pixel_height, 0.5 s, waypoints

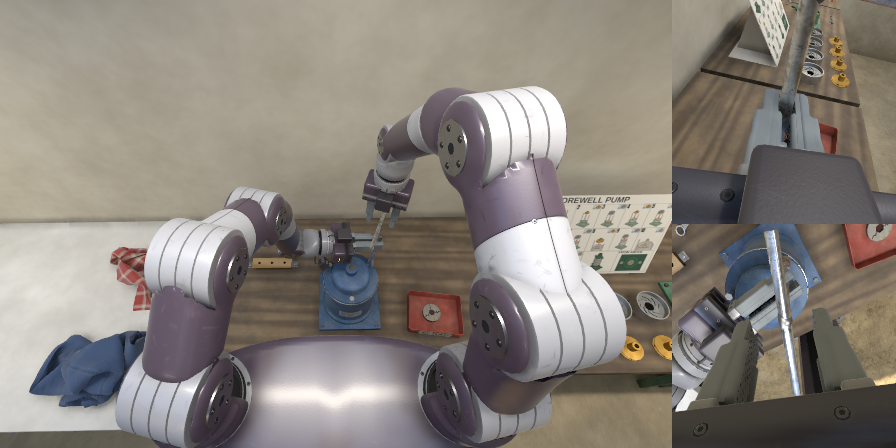R 106 621 424, -2 100 -2, 95 1 -32, 44. L 107 736 422, 98 17 11, 11 0 -99, 10. Base. Camera 1066, 0 84 55, 100 0 0

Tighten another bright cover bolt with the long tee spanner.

R379222421499504501500 L376241330501500500499 B500500500
